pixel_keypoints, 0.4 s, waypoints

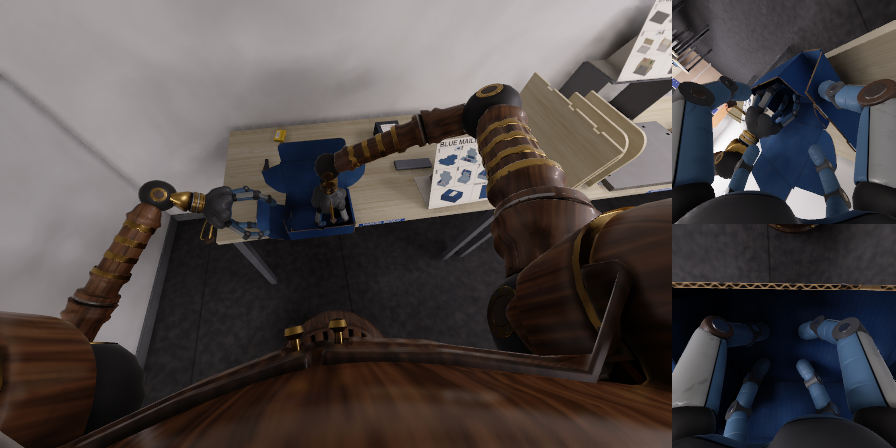R -26 -36 929, 0 49 87, -80 -52 29, 61, tips 0 -40 179, 40 0 179, 0 41 179, -40 -3 179. L -249 -33 765, 78 15 61, -59 51 63, 123, tips 0 73 179, 69 0 178, 0 -69 179, -70 0 179. Base. Camera 811, 0 -49 -87

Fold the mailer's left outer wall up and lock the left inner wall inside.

R493464515503498511485481515t500496502i511499504m500502501r496498502 L415452463439483468461452486t500495500i500500500m500500500r500500500 B500500500
